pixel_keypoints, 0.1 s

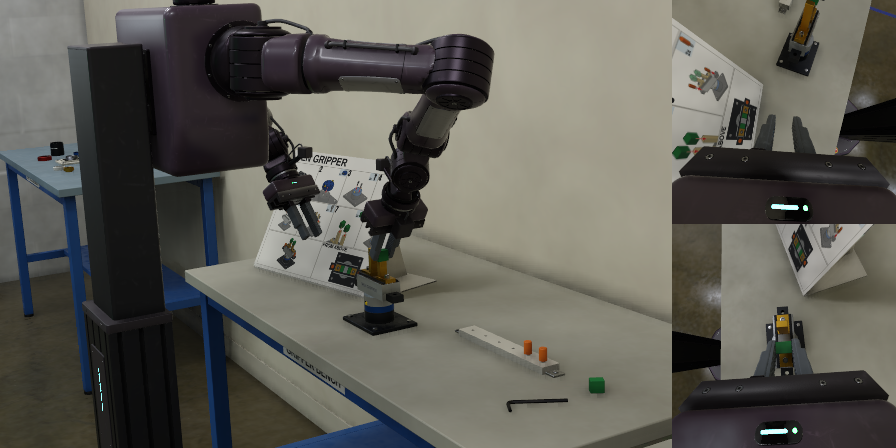R 88 52 1900, -20 73 66, 89 -14 44, 22. L -54 16 2107, 43 87 -24, -73 18 -66, 24. Base. Camera 621, -5 -97 -22

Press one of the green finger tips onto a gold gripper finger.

R560469500531542498557535502 L450437500466513500481507500 B500500500
